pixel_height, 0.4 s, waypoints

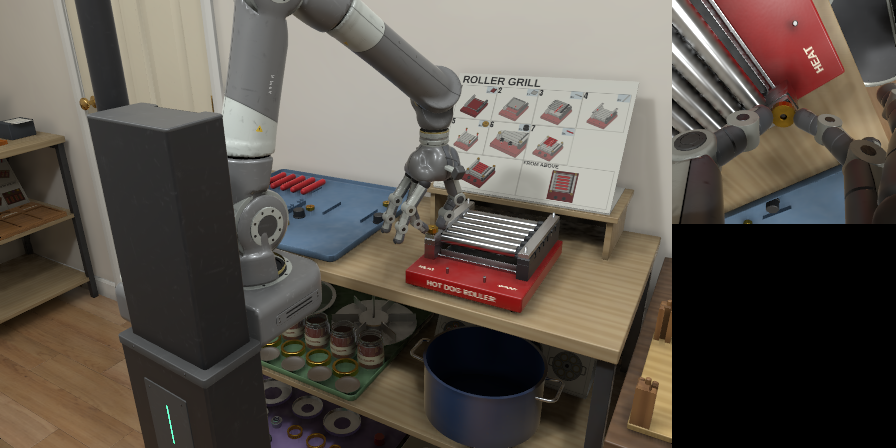R 185 497 1162, 0 100 0, -94 0 -35, 19, tips 0 -23 175, 30 94 177, 0 20 178, -30 94 176. Base. Camera 620, -2 39 92, 100 5 0

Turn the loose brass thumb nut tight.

R431222122500498500508t500496500i500505497m500504500r500505498 B500500501
